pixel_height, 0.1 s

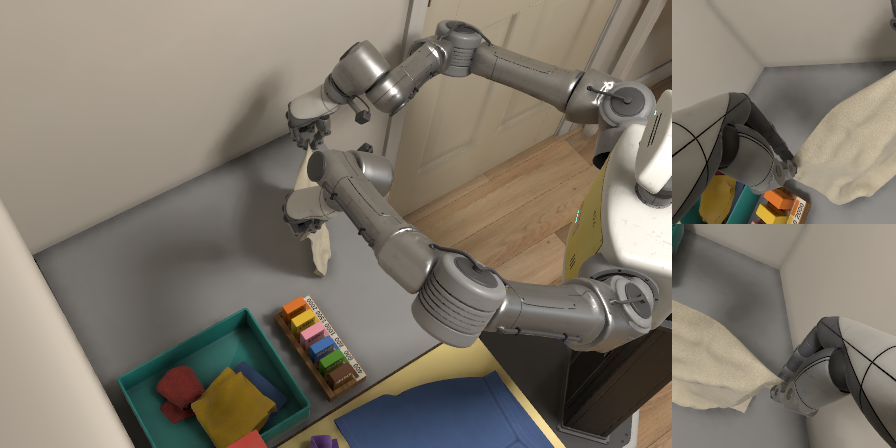R 23 1307 993, 9 100 0, -100 9 -5, 0, tips 18 44 133, 17 60 134, 7 48 68, -11 47 60. L 23 1307 793, 8 100 -1, 99 -8 -7, 0, tips 18 -44 133, 18 -58 134, 7 -48 68, -11 -46 60. Base. Camera 1504, 5 85 52, 100 -6 0

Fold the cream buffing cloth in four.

R302147182500500498500t502517493i503484493m500500500r500499500 L299231182500500497500t501485494i502516493m500500500r500501500 B500500500
